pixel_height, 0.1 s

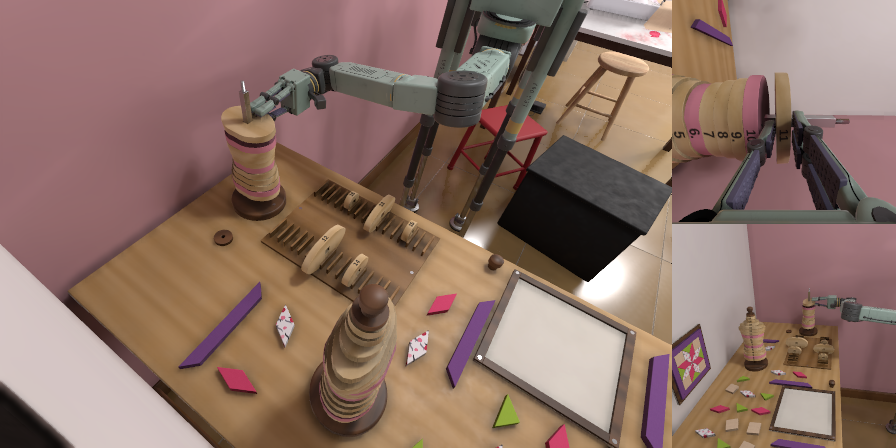R -141 462 703, -58 1 -81, 0 -100 -1, 21. Base. Camera 695, 4 76 65, 100 -6 0

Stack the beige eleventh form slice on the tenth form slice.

R262112234500500500499 B500500500
